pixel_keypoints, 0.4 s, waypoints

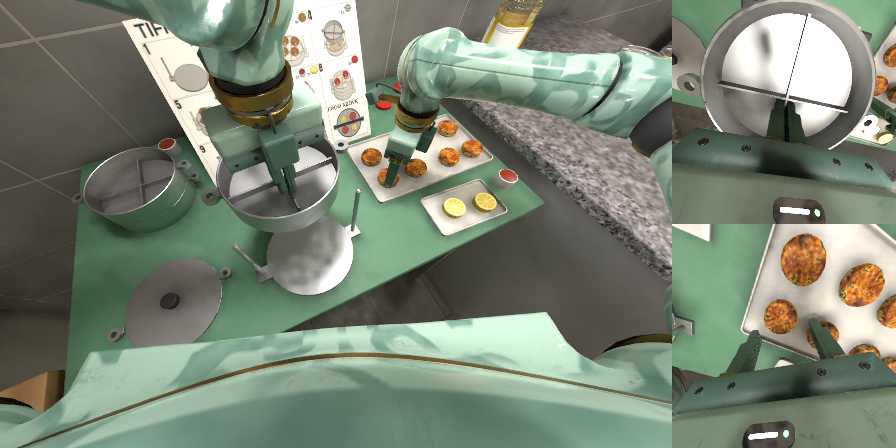R 134 -125 500, 0 46 89, 46 -79 41, 66. L -73 -60 325, 0 46 89, 88 -42 22, 3. Base. Camera 436, 0 -46 -89

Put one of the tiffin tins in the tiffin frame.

R575346501 L438373565462464542452471546 B500500500
